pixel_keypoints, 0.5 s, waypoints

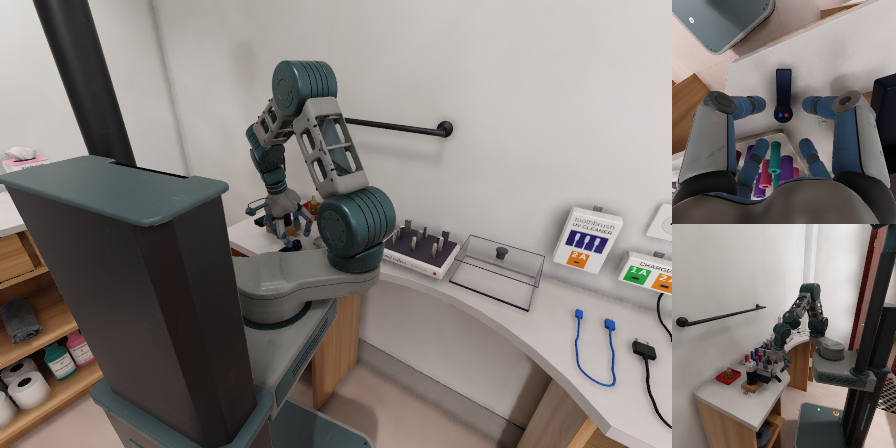R -137 28 977, 19 79 58, 17 -61 77, 70, tips 0 -45 158, 45 0 157, 0 45 157, -44 0 157. Base. Camera 1351, 1 -88 -47

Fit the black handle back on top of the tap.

R446469506453528510461503502t500503500i498500500m500497500r502500500 B500500500
